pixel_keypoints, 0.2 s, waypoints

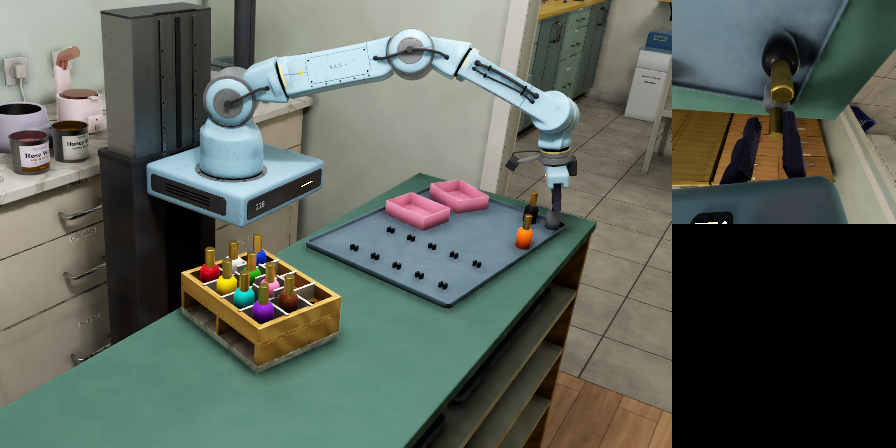R 481 -52 1607, 12 92 37, 19 -39 90, 26. Base. Camera 1524, 7 -91 -41

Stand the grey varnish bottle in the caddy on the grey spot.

R716385500718466507717461493 B500500500
